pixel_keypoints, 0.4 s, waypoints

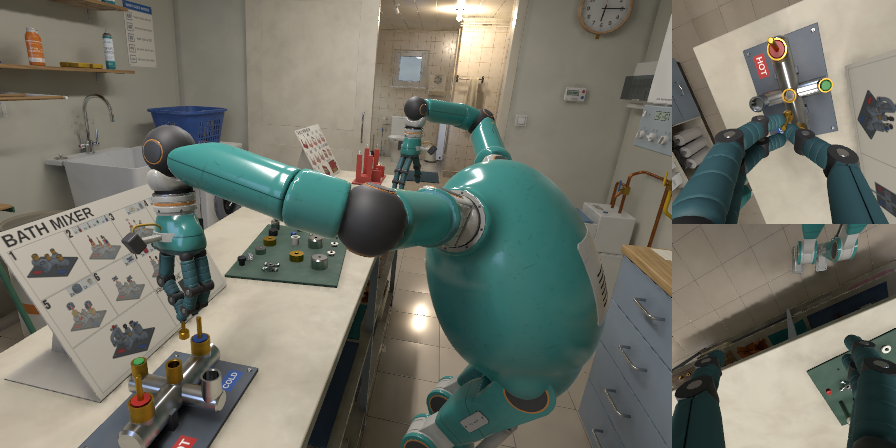R 236 -134 1347, -4 94 34, -58 25 -78, 126, tips 0 -75 146, 12 74 147, -12 74 147. L -229 127 627, 2 98 19, -84 -8 54, 0, tips 0 8 145, 12 -7 147, -12 -5 145. Base. Camera 501, 5 -94 -33

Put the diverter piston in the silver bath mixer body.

R574382500 L339516488341630490352635486t500496498i500507497m500500500 B500500500
